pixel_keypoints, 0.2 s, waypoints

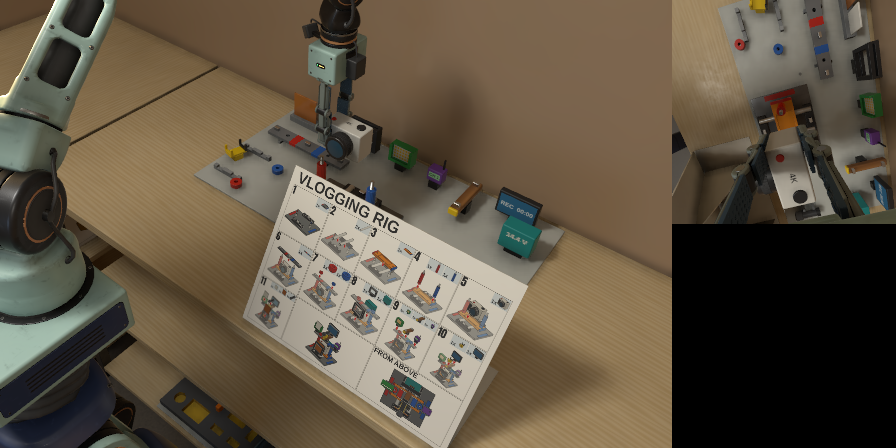R -5 -184 1193, -5 72 69, 60 -53 60, 43. Base. Camera 912, 5 -73 -69

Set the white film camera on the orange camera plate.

R500303526489391526505373521 B500500500
